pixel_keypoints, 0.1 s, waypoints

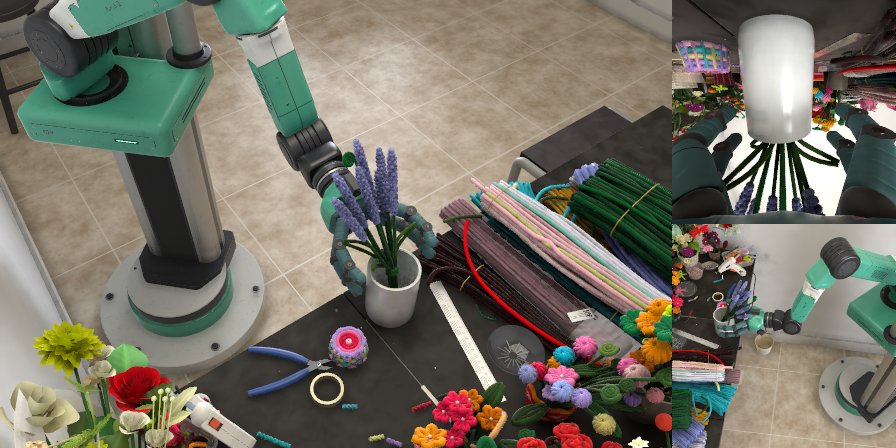R 81 55 836, 52 74 -43, 85 -39 34, 111, tips 18 -61 146, 18 66 147, -18 61 147, -18 -61 146. Camera 765, 0 -65 -76

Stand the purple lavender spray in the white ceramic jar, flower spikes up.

R482410552486518559556470552t500499500i500496500m500500499r500499500
